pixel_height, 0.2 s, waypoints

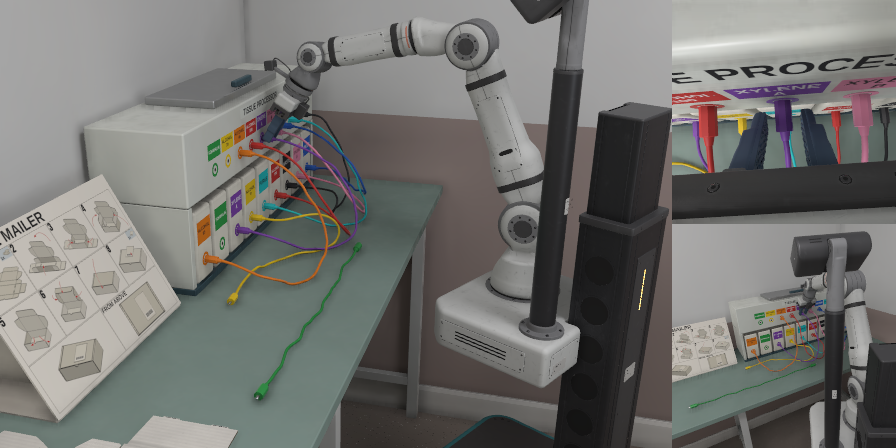R -158 469 1857, -50 86 13, 26 1 96, 29. Base. Camera 713, 0 35 94, 100 0 0

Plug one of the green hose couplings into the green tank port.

R276129258500500501499
